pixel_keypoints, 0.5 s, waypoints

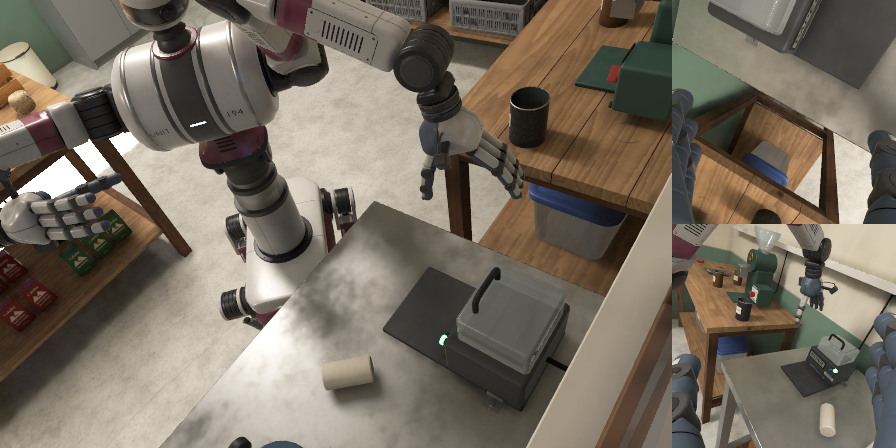R -368 -45 779, 95 -32 7, 21 41 -89, 126, tips 0 -75 145, 23 74 147, 0 74 147, -23 74 147. L 220 -61 811, 42 72 56, -84 8 53, 126, tips 0 76 145, 23 -74 147, 0 -74 147, -23 -74 147. Camera 1718, -23 -63 -74

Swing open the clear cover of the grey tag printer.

R193492500277433500257483499 L557445564565532547624531491t500500500
